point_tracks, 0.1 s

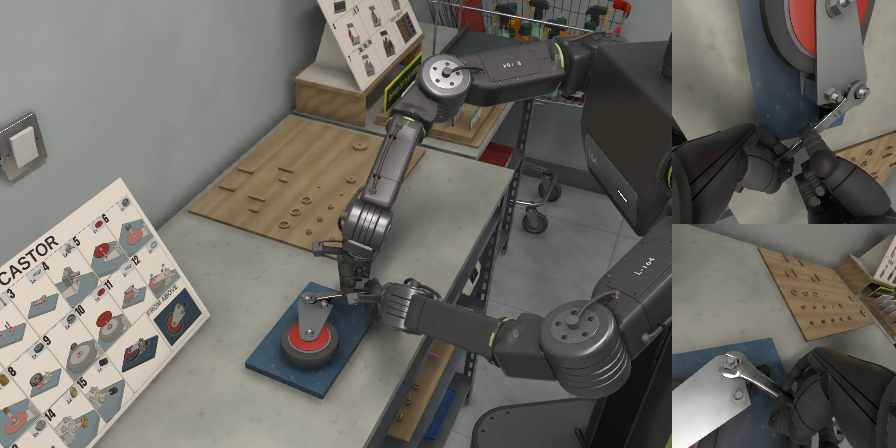R 17 129 1286, -5 93 36, -12 -37 92, 3, tips 15 27 90, 15 47 91, 6 37 53, -8 35 48, -18 34 43. L 66 105 1296, -19 -60 78, 0 -80 -61, 0, tips 16 -44 100, 20 -52 105, 6 -42 102, -8 -36 47, -18 -35 43. Base. Camera 938, 0 -79 -61
0: (348.4, 232.7, 1.242)
1: (345.3, 297.3, 1.275)
2: (343.7, 291.5, 1.296)
3: (0.015, 0.027, 0.090)
4: (0.015, 0.047, 0.091)
5: (0.006, 0.037, 0.053)
6: (-0.008, 0.035, 0.048)
7: (-0.018, 0.034, 0.043)
10: (387.2, 327.7, 1.202)
11: (371.3, 276.6, 1.290)
12: (371.0, 284.8, 1.302)
13: (0.016, -0.044, 0.100)
14: (0.020, -0.052, 0.105)
15: (0.006, -0.042, 0.102)
16: (-0.008, -0.036, 0.047)
17: (-0.018, -0.035, 0.043)
base: (0.000, 0.000, 0.000)

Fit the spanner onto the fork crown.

0: (348.4, 233.2, 1.242)
1: (345.3, 297.3, 1.276)
2: (343.8, 292.2, 1.295)
3: (0.016, 0.034, 0.088)
4: (0.016, 0.041, 0.088)
6: (-0.008, 0.035, 0.047)
10: (387.3, 327.6, 1.202)
11: (371.4, 273.7, 1.285)
12: (370.8, 287.6, 1.306)
13: (0.013, -0.028, 0.103)
14: (0.020, -0.056, 0.105)
15: (0.006, -0.054, 0.105)
16: (-0.008, -0.035, 0.051)
17: (-0.018, -0.034, 0.046)
base: (0.000, 0.000, 0.001)
